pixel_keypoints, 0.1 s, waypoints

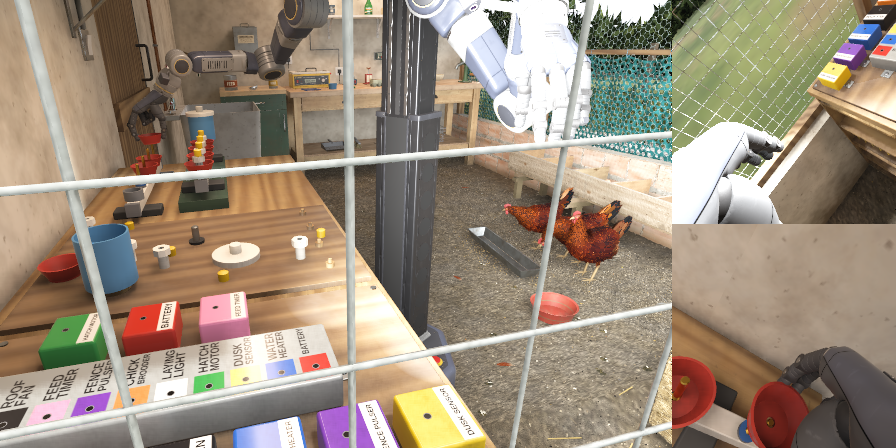R -573 -273 1349, 2 93 37, -99 8 -13, 59, tips 15 10 125, 24 84 126, 6 84 125, -10 42 56, -22 42 51. L 277 -138 618, 3 93 38, 11 -38 92, 96, tips 15 12 123, 21 -106 124, 4 -106 125, -13 -107 122, -28 -104 102. Base. Camera 1221, -2 -93 -38

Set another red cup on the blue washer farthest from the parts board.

R311328511328385510307387511t500510499i499495500m500493499r500499501l501500500 L706216500682344500708365499 B500500500
